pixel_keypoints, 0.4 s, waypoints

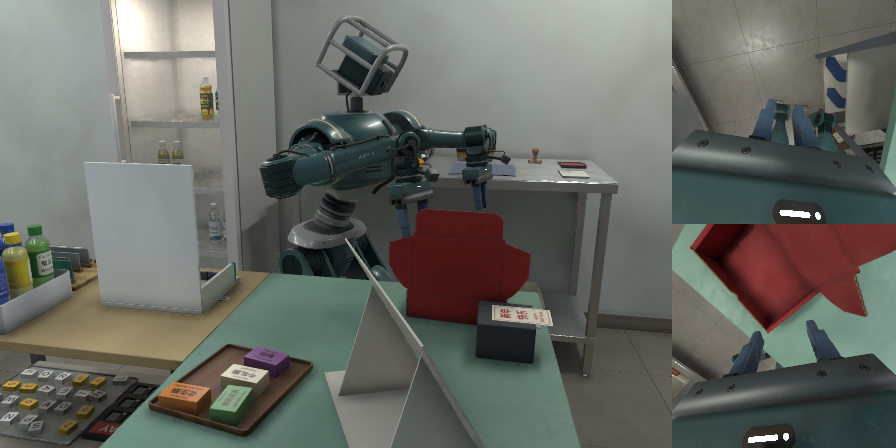R 190 18 1367, 14 98 11, -71 18 -68, 60. L 443 -58 1757, 13 98 17, -59 21 -78, 25. Base. Camera 559, -1 -96 -26

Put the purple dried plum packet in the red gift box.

R571474512 L638442509 B500500500
